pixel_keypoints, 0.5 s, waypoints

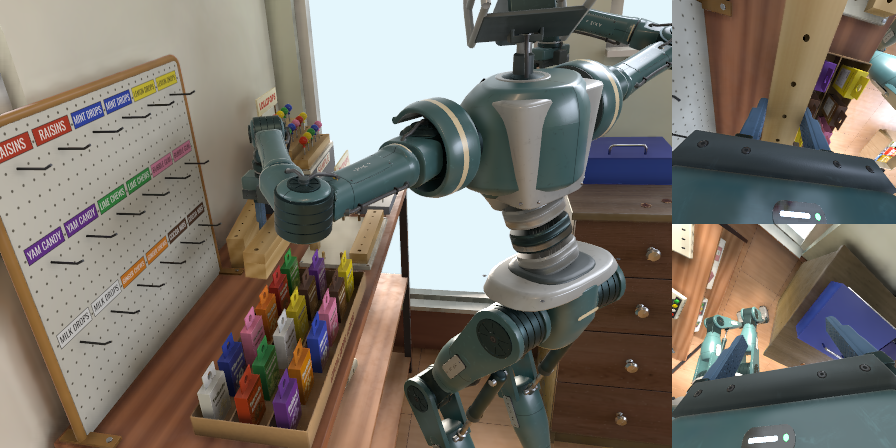R 583 -368 1516, 9 89 44, 84 -30 46, 110. L -127 9 1145, 3 89 45, 97 8 -22, 44. Base. Camera 686, -9 -89 -44

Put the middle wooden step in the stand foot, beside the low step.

R711234500 L485381637500453631478452629
